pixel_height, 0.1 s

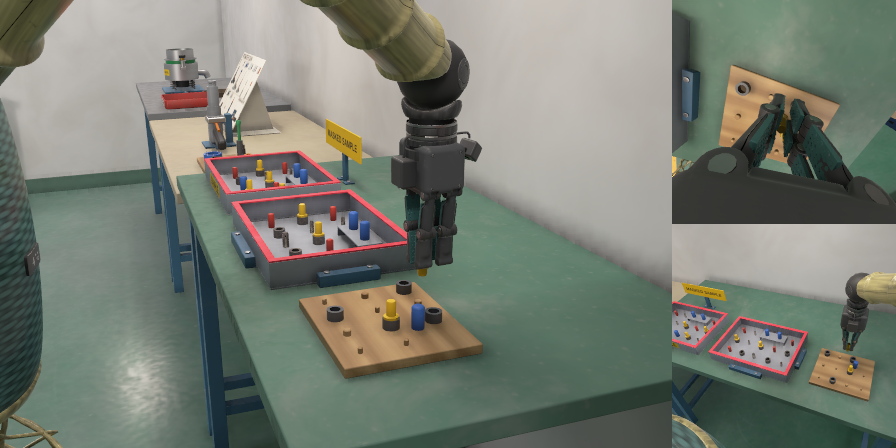R 116 326 870, 1 100 1, 35 1 -94, 11. Camera 428, -1 31 95, 100 2 0

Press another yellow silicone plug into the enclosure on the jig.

R408236107500501501497
